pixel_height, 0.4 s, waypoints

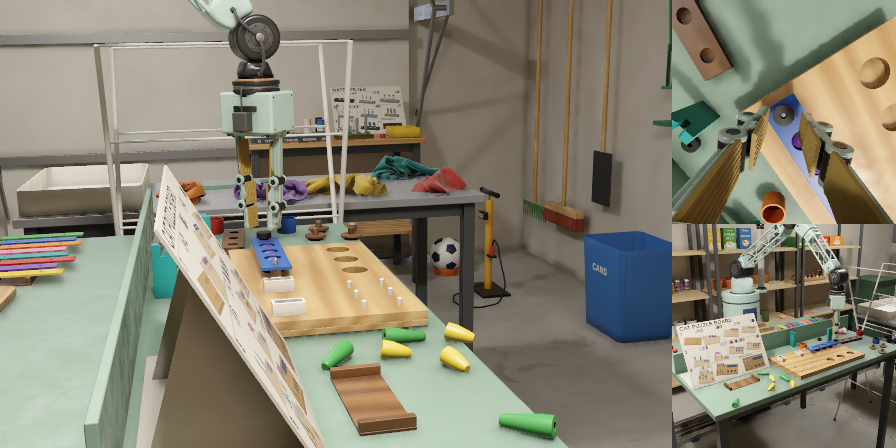R -150 297 1524, 1 100 0, 88 0 -48, 40. Base. Camera 396, 0 20 98, 100 2 0

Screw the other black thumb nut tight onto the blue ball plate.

R236220101500434501509 B500500500
